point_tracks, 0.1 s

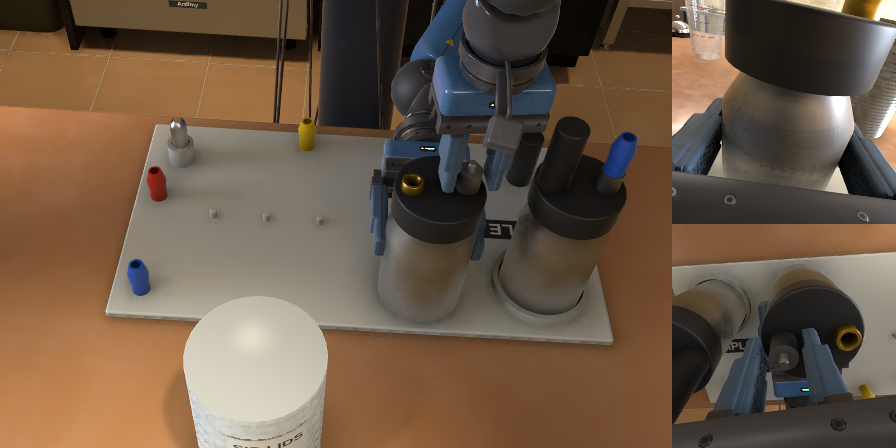R 128 -49 748, -5 64 76, -99 4 -10, 33. L 97 19 829, -3 81 -58, -100 -5 -2, 91. Camera 736, 5 -64 -76
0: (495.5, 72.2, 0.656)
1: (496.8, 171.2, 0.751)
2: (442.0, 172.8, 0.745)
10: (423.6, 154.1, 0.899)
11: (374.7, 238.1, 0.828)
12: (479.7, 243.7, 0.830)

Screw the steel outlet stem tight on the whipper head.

0: (495.9, 73.8, 0.656)
1: (480.1, 172.7, 0.749)
2: (459.6, 174.1, 0.746)
10: (423.5, 155.9, 0.901)
11: (379.3, 240.5, 0.831)
12: (474.5, 245.8, 0.834)
